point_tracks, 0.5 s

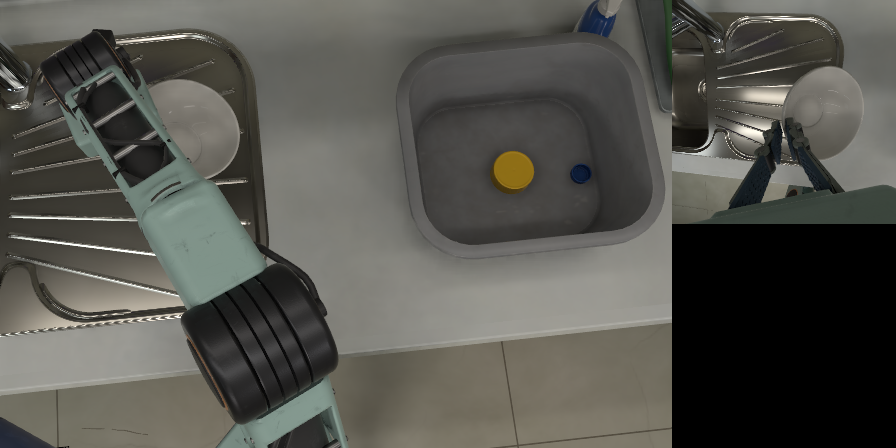R -268 -103 1023, -9 15 98, 91 -40 14, 9. Camera 2079, 0 -24 -97
0: (117.3, 120.9, 0.905)
1: (123.9, 150.1, 1.021)
2: (144.7, 141.7, 1.025)

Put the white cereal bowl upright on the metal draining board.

0: (40.0, 160.4, 0.979)
1: (83.4, 175.0, 1.098)
2: (94.0, 166.9, 1.095)
